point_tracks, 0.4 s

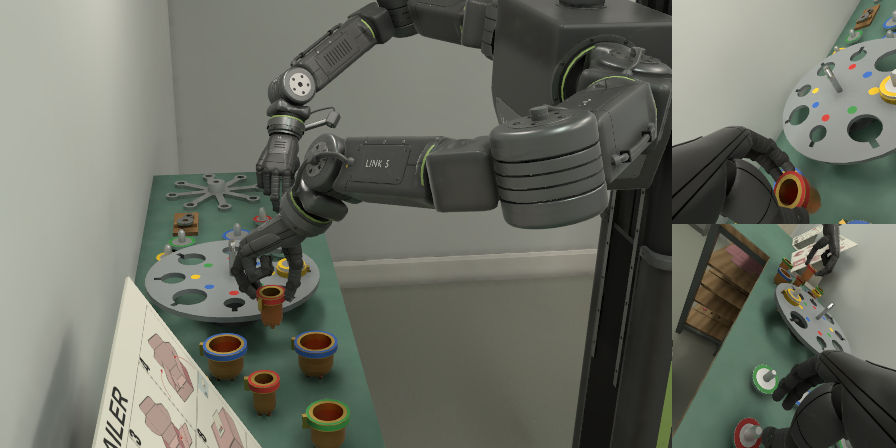R -87 -35 1541, 0 92 39, -21 38 -90, 24, tips 12 21 104, 20 57 105, 5 58 105, -9 34 55, -18 32 50. L -81 83 1127, 1 92 38, 95 11 -29, 31, tips 12 -17 104, 20 -60 105, 5 -61 105, -8 -35 48, -18 -35 43. Base. Camera 1419, 1 -92 -39
0: (283.5, 136.0, 1.495)
1: (288.2, 198.3, 1.561)
2: (281.4, 207.3, 1.522)
3: (0.012, 0.021, 0.104)
4: (0.020, 0.057, 0.105)
5: (0.005, 0.058, 0.105)
6: (-0.009, 0.034, 0.055)
7: (-0.018, 0.032, 0.050)
10: (267.2, 200.4, 1.081)
11: (289.5, 291.8, 1.119)
12: (251.9, 286.3, 1.134)
13: (0.012, -0.017, 0.104)
14: (0.020, -0.060, 0.105)
15: (0.005, -0.061, 0.105)
16: (-0.008, -0.035, 0.048)
17: (-0.018, -0.035, 0.043)
base: (0.000, 0.000, 0.000)

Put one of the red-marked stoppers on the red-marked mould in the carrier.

0: (283.7, 138.8, 1.507)
1: (288.2, 200.2, 1.574)
2: (281.5, 209.4, 1.534)
10: (235.2, 182.4, 1.137)
11: (252.0, 266.1, 1.187)
12: (224.9, 268.5, 1.180)
13: (0.014, -0.032, 0.101)
14: (0.020, -0.053, 0.104)
15: (0.005, -0.054, 0.103)
16: (-0.009, -0.036, 0.047)
17: (-0.018, -0.034, 0.043)
